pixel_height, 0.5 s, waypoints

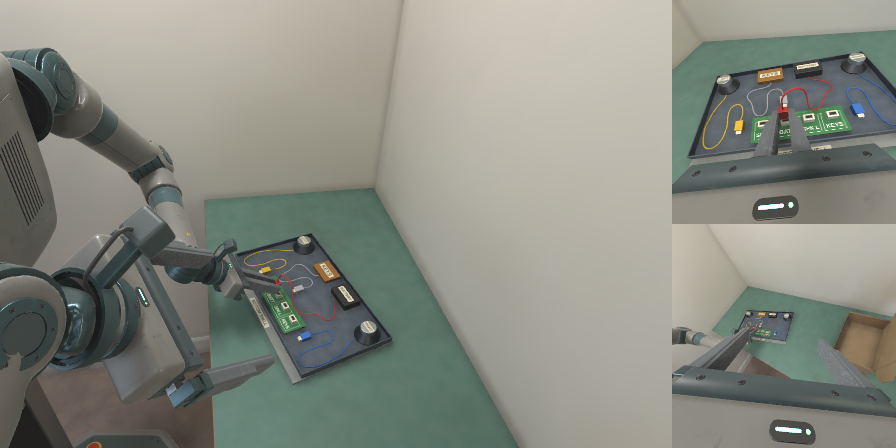R -88 387 345, 39 65 65, 58 38 -72, 128. L -98 866 862, 71 59 39, 48 1 -88, 17. Base. Camera 929, 5 60 80, 100 -8 0

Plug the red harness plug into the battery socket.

R227309541 L272286058500500497483 B500500500
